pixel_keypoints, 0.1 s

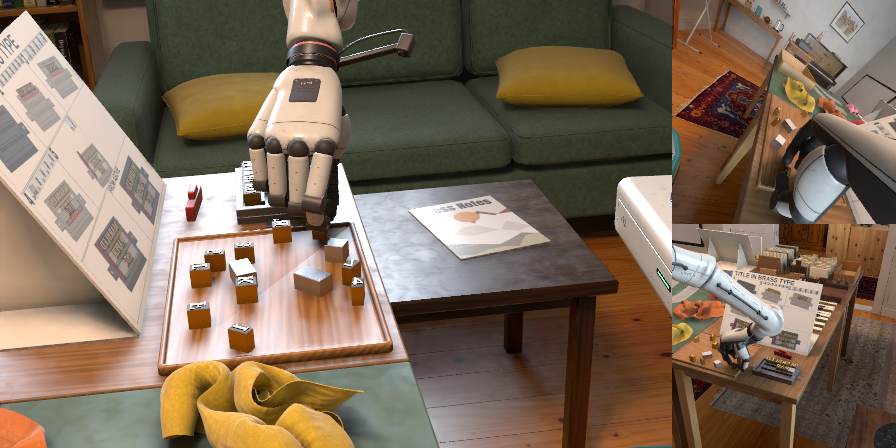R -16 4 1123, 3 95 32, -18 32 -93, 6, tips 24 46 155, 25 86 157, 9 61 105, -14 57 94, -30 56 84. Camera 474, -5 -91 -40

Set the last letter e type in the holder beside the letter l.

R482359500488500498485507503t501506497i501494496m500500495r500500497l501501496
